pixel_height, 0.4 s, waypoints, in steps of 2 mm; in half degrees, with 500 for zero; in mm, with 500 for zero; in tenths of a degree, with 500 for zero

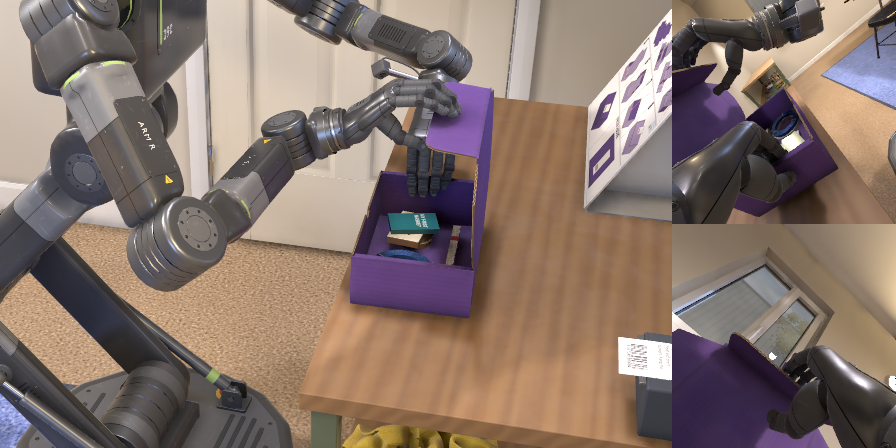R 167 671 1430, 93 30 -19, 32 -95 6, 44, tips 15 16 124, 22 75 125, 4 77 125, -12 76 121, -28 79 109. L 148 841 1562, -5 97 -25, 19 26 95, 4, tips 16 -36 124, 20 -54 126, 4 -55 125, -13 -56 121, -27 -59 109. Base. Camera 1662, 1 50 86, 100 -2 0

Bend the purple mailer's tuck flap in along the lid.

R406115508500500501499t500500500i499498500m500500500r500501501l500500500 L416187410500499500496t505469485i499521490m501509495r501507497l501501499 B500500500
